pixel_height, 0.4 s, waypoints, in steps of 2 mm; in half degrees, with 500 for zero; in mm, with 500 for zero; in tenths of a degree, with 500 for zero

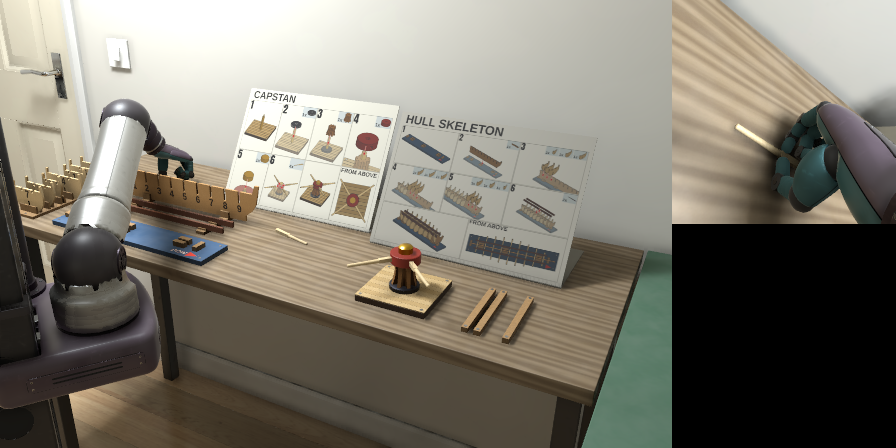R -433 642 1742, 9 99 -8, 69 0 72, 0, tips 17 36 107, 19 56 108, 6 44 74, -10 40 66, -21 39 60. Base. Camera 1439, 0 40 92, 100 1 0

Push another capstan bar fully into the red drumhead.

R178186400499500500500t500502498i500498498m500500497r500500497l500500497 B500500500
